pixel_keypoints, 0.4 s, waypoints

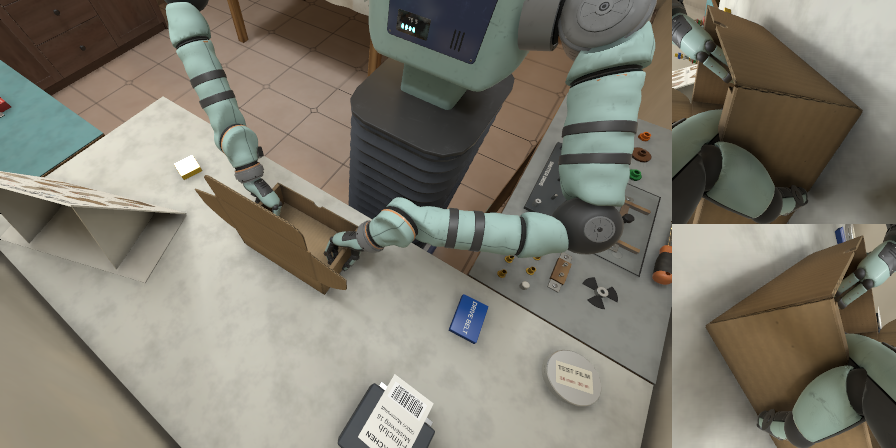R -174 -8 776, -25 73 63, 83 50 -25, 7, tips 12 27 104, 17 46 103, 3 48 104. L 11 91 715, -15 78 60, 88 39 -28, 6, tips 11 -29 104, 18 -46 104, 4 -48 104. Base. Camera 684, -2 -49 -87

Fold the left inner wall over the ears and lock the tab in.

R436434504427492499433498501t502512496i500499500m500500500 L514501499508565499501560496t503489497i500501500m500500500 B500500500
